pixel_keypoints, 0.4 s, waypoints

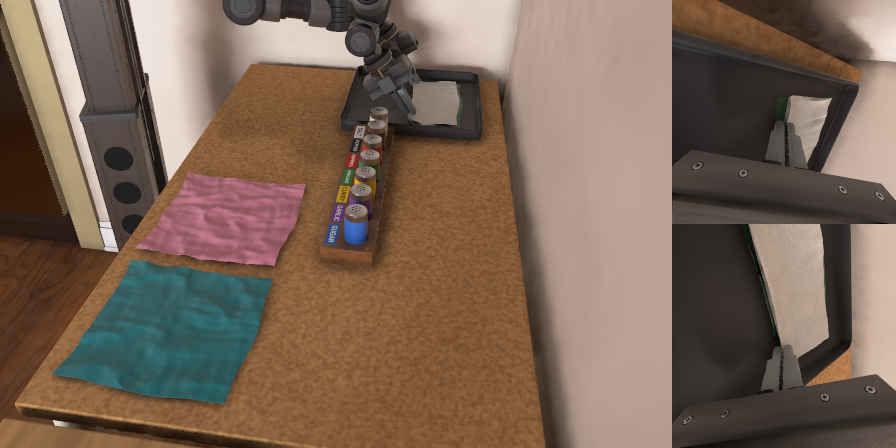R 176 -271 1421, 56 71 42, 81 -38 -45, 2. L 205 -379 1563, 57 71 42, 81 -38 -46, 2. Base. Camera 677, 0 -80 -61

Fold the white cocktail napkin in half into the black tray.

R546268500565335503578324498 L553226500583277498571288502 B500500500
